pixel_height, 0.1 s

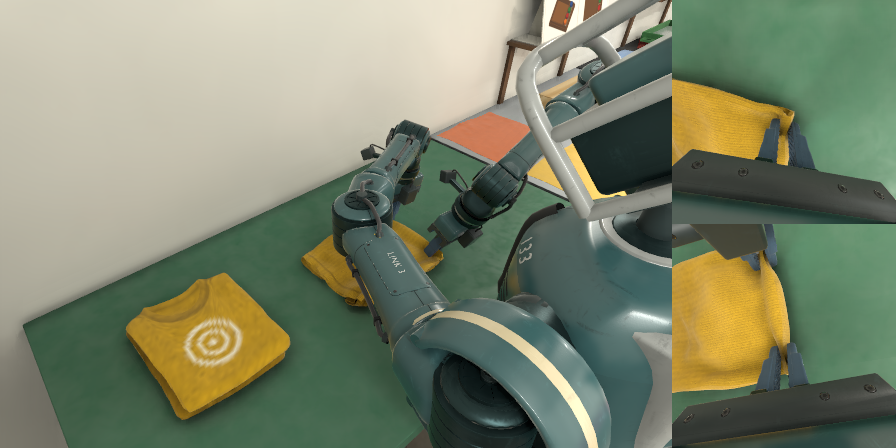R 193 615 703, -35 90 26, 76 11 64, 11. L 105 616 805, -17 98 5, 76 10 64, 14. Base. Camera 638, -1 62 79, 100 1 0

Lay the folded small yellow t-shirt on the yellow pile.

R432248022500500500497 L384219021500500500495 B500500500
